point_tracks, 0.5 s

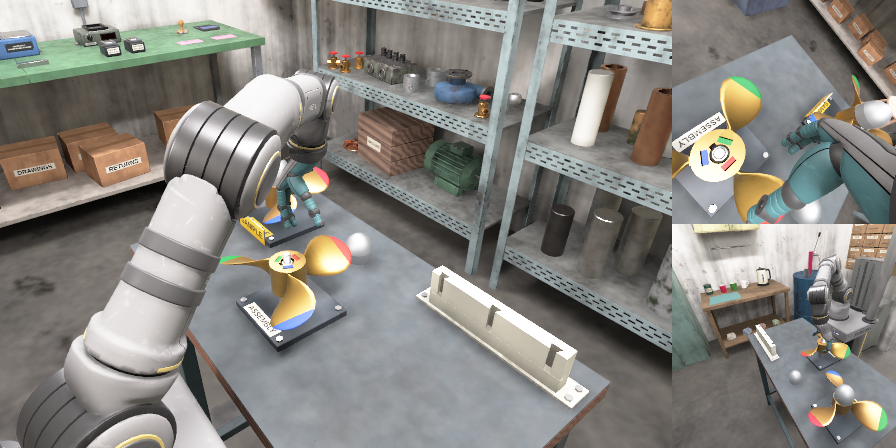R -56 -5 832, 27 95 17, -61 3 79, 74, tips 12 -4 105, 18 83 105, 4 82 106. Base. Camera 589, -1 -85 -53
0: (281.1, 150.9, 0.812)
1: (317.9, 218.8, 0.795)
2: (287.2, 220.8, 0.870)
3: (0.012, -0.004, 0.105)
4: (0.018, 0.083, 0.105)
5: (0.004, 0.082, 0.106)
base: (0.000, 0.000, 0.000)

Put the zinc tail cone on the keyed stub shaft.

0: (335.9, 140.6, 0.832)
1: (319.4, 215.0, 0.829)
2: (337.7, 201.8, 0.913)
5: (0.004, 0.083, 0.106)
